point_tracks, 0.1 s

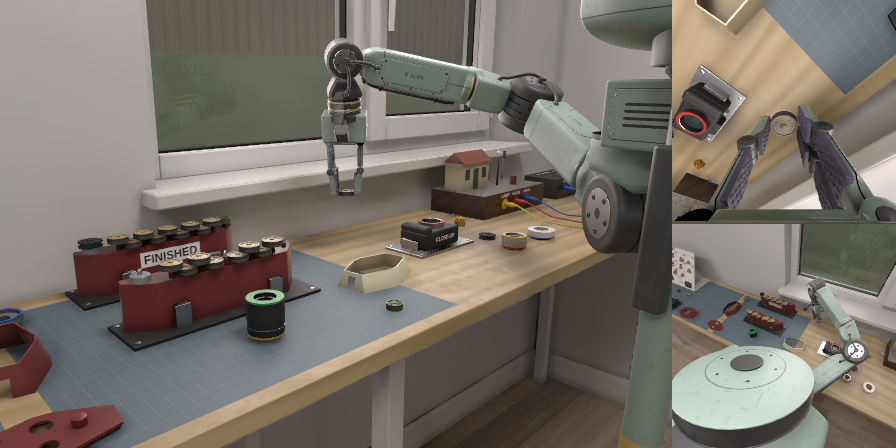R 20 -79 1121, 3 91 42, -99 -2 11, 31. Base. Camera 1113, 0 -97 -24
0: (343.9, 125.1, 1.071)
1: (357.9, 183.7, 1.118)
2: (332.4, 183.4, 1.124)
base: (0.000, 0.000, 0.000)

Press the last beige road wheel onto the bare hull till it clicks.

0: (328.1, 126.9, 1.025)
1: (336.5, 187.9, 1.073)
2: (325.7, 187.6, 1.077)
